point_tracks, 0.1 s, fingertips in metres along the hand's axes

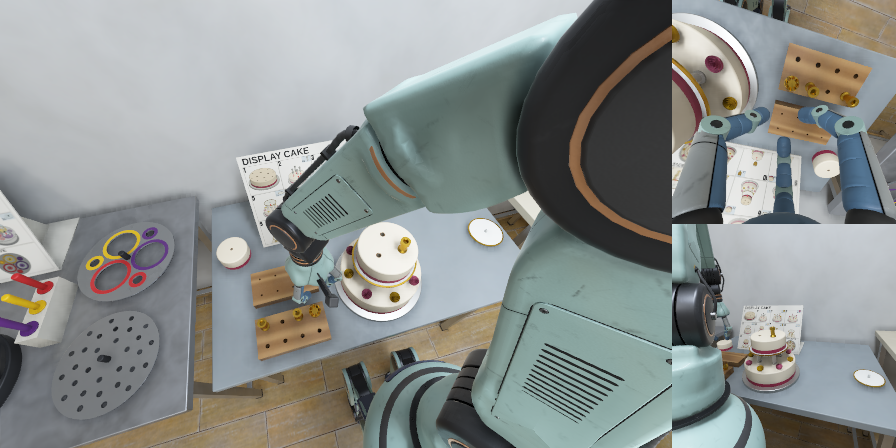R -51 137 579, 1 57 82, -100 2 1, 38, tips 0 -27 147, 23 14 147, -24 14 147. Base. Camera 746, 0 -57 -82
0: (307.6, 259.0, 0.481)
1: (325.6, 282.5, 0.579)
2: (300.2, 282.9, 0.579)
3 thumb: (0.000, -0.027, 0.147)
4 index: (0.023, 0.014, 0.147)
5 middle: (-0.024, 0.014, 0.147)
base: (0.000, 0.000, 0.000)

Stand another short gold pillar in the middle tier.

0: (286.0, 272.1, 0.490)
1: (306.9, 293.2, 0.588)
2: (281.8, 293.5, 0.588)
3 thumb: (0.000, -0.028, 0.146)
4 index: (0.023, 0.013, 0.147)
5 middle: (-0.024, 0.014, 0.146)
